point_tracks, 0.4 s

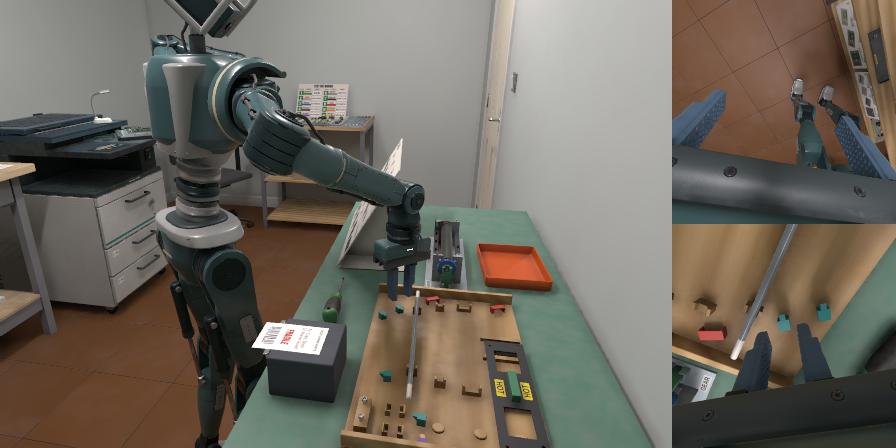R 135 143 972, 1 94 35, -88 17 -45, 27. L -265 -332 1631, 1 94 35, 62 27 -73, 110. Base. Camera 532, -1 -94 -35
0: (401.9, 238.1, 0.930)
1: (408.4, 288.5, 0.983)
2: (390.0, 293.8, 0.962)
10: (257.2, 93.2, 1.589)
11: (269.2, 130.8, 1.584)
12: (250.5, 126.4, 1.679)
base: (0.000, 0.000, 0.000)

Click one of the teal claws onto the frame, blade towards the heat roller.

0: (402.0, 240.1, 0.931)
1: (408.6, 290.4, 0.983)
2: (390.0, 295.7, 0.962)
10: (257.3, 93.1, 1.589)
11: (269.2, 130.8, 1.584)
12: (250.6, 126.3, 1.679)
